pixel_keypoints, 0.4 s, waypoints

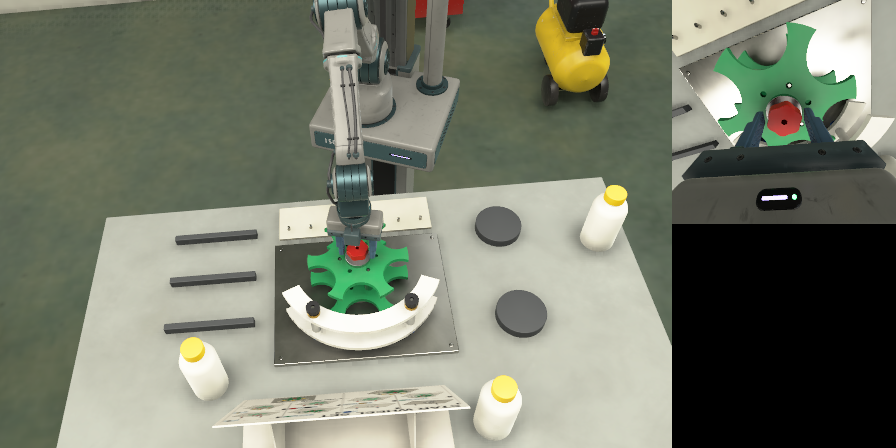R 46 57 1385, 7 61 79, 98 11 -17, 57. Base. Camera 1259, -7 -61 -79

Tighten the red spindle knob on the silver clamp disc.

R517487500512536497528539502 B500500500
